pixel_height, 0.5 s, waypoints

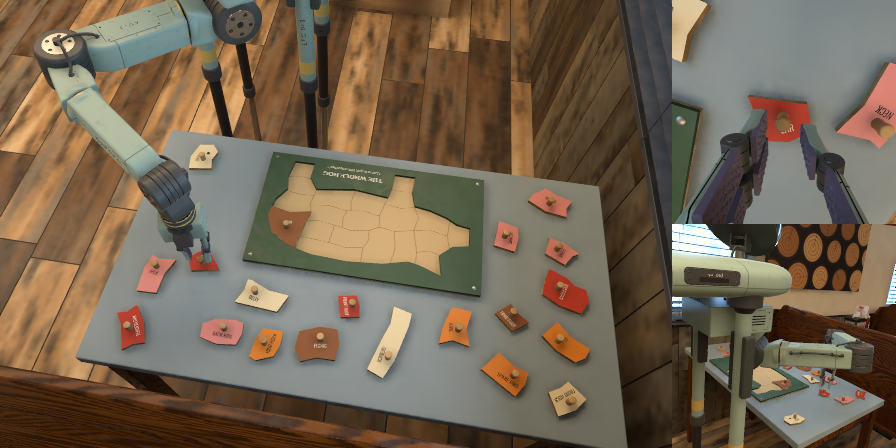R -295 1007 534, 1 100 0, -99 1 -16, 28. Base. Camera 1069, 0 86 51, 100 0 0

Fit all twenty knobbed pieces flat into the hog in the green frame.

R199256039500500500500 B500500500
